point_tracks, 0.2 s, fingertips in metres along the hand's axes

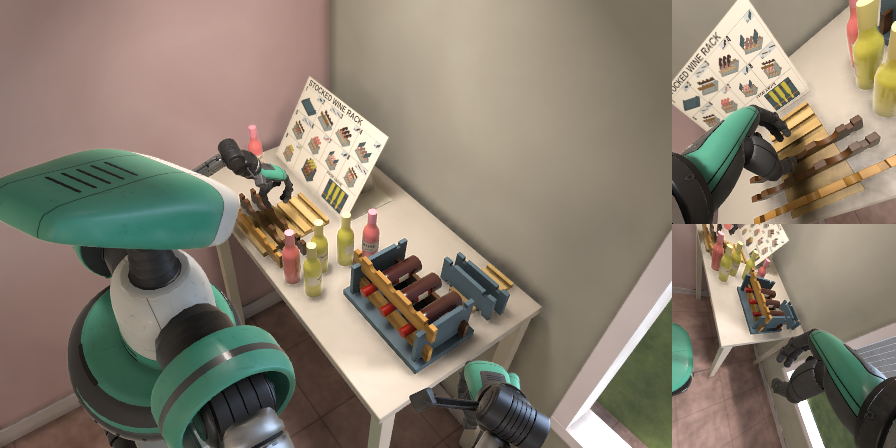R 205 287 815, -1 71 71, 18 -70 70, 25, tips 15 27 124, 24 67 125, 6 67 125, -10 40 66, -22 39 59. L -164 -64 1453, -1 72 69, -80 41 -44, 32, tips 15 -23 124, 24 -70 125, 6 -70 125, -10 -40 66, -21 -39 60. Base. Camera 1093, 1 -71 -70
0: (483.2, 368.5, 0.730)
1: (467.3, 422.2, 0.799)
2: (467.4, 394.6, 0.831)
3 thumb: (0.015, 0.027, 0.124)
4 index: (0.024, 0.067, 0.125)
5 middle: (0.006, 0.067, 0.125)
6 ring: (-0.010, 0.040, 0.066)
7 little: (-0.022, 0.039, 0.059)
10: (272.5, 165.4, 1.370)
11: (267.4, 203.7, 1.442)
12: (283.5, 196.4, 1.465)
13 thumb: (0.015, -0.023, 0.124)
14 index: (0.024, -0.070, 0.125)
15 middle: (0.006, -0.070, 0.125)
16 ring: (-0.010, -0.040, 0.066)
17 little: (-0.021, -0.039, 0.060)
base: (0.000, 0.000, 0.000)

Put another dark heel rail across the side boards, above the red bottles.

0: (483.3, 368.6, 0.730)
1: (467.5, 422.3, 0.799)
2: (467.6, 394.7, 0.831)
3 thumb: (0.015, 0.026, 0.124)
4 index: (0.023, 0.067, 0.125)
6 ring: (-0.010, 0.040, 0.065)
7 little: (-0.021, 0.039, 0.059)
10: (269.7, 170.0, 1.397)
11: (264.5, 207.2, 1.469)
12: (280.4, 199.9, 1.492)
